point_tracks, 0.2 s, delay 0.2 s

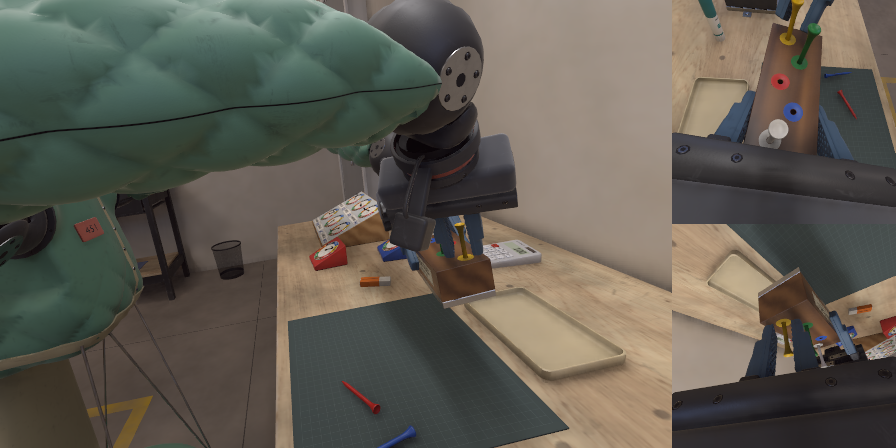R 136 21 396, 39 61 69, -91 14 40, 18. L 138 39 493, 18 75 -64, -97 25 2, 60. Camera 1163, -13 -96 -25
0: (438.8, 161.4, 0.313)
1: (479.4, 240.1, 0.388)
2: (442.9, 244.2, 0.403)
10: (410.1, 190.5, 0.569)
11: (408.7, 259.5, 0.494)
12: (466.6, 244.8, 0.492)

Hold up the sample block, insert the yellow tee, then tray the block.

0: (421.2, 118.6, 0.274)
1: (479.2, 212.2, 0.347)
2: (422.5, 220.1, 0.369)
10: (411.7, 189.5, 0.570)
11: (414.7, 256.9, 0.493)
12: (465.1, 244.0, 0.492)
